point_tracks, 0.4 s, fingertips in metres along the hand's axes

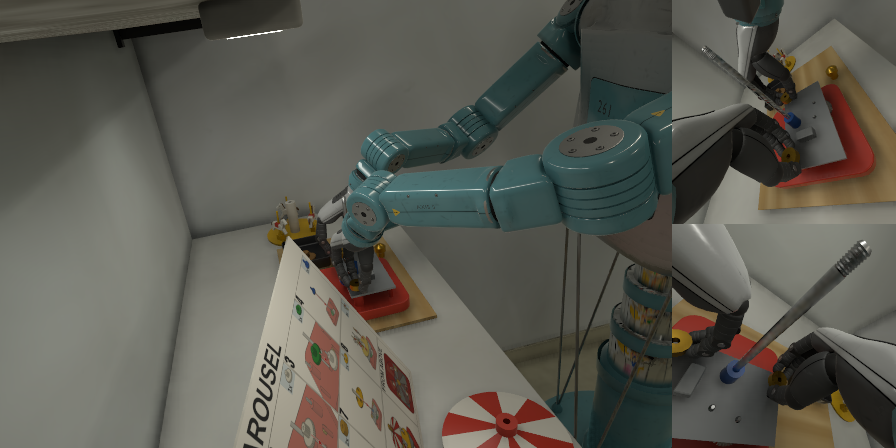R 12 54 931, 13 89 43, -98 6 17, 18, tips 15 30 124, 24 63 125, 7 64 125. L 37 105 820, 13 89 43, 57 29 -77, 18, tips 15 -30 124, 24 -63 125, 6 -62 125. Base. Camera 1338, -13 -89 -44
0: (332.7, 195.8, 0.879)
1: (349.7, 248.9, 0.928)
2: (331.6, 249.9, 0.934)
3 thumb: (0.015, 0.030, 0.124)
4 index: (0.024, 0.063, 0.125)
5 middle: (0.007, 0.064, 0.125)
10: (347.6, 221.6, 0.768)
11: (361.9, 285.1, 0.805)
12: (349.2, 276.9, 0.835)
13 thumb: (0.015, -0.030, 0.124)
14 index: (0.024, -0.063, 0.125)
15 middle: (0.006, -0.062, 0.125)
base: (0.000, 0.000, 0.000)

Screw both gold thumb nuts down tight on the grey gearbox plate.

0: (332.6, 195.3, 0.879)
1: (345.7, 248.8, 0.928)
2: (334.7, 249.0, 0.934)
3 thumb: (0.016, 0.039, 0.121)
4 index: (0.023, 0.059, 0.124)
5 middle: (0.006, 0.058, 0.123)
10: (348.0, 221.2, 0.767)
11: (359.0, 283.3, 0.810)
12: (352.1, 277.8, 0.829)
13 thumb: (0.016, -0.038, 0.122)
14 index: (0.023, -0.058, 0.124)
15 middle: (0.006, -0.059, 0.124)
